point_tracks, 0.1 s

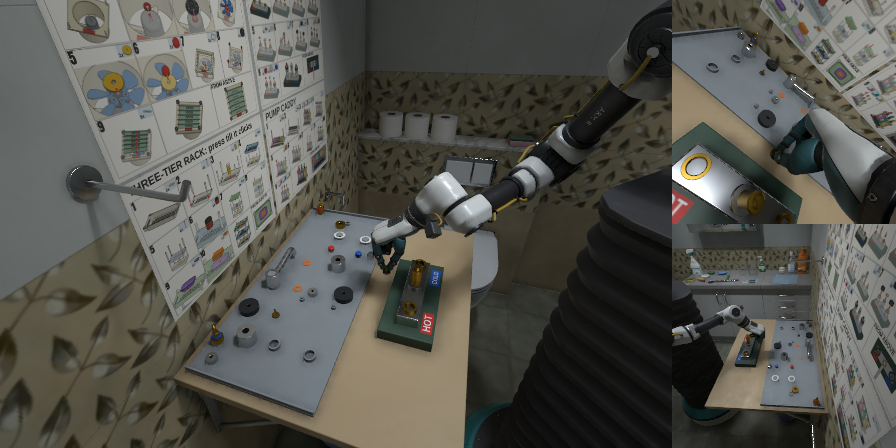R 121 98 815, 3 83 55, -98 -10 19, 0, tips 15 39 125, 16 54 126, 6 44 66, -10 41 59, -22 40 54. Base. Camera 638, -3 -84 -55
0: (388.3, 222.1, 0.749)
1: (389.5, 264.3, 0.813)
2: (381.2, 263.3, 0.817)
3: (0.015, 0.039, 0.125)
4: (0.016, 0.054, 0.126)
5: (0.006, 0.044, 0.066)
6: (-0.010, 0.041, 0.059)
7: (-0.022, 0.040, 0.054)
base: (0.000, 0.000, 0.000)

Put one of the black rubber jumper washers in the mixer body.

0: (401.5, 224.7, 0.694)
1: (401.7, 269.7, 0.758)
2: (392.7, 268.9, 0.761)
3: (0.015, 0.046, 0.123)
4: (0.017, 0.047, 0.124)
5: (0.006, 0.044, 0.067)
6: (-0.010, 0.041, 0.060)
7: (-0.021, 0.040, 0.054)
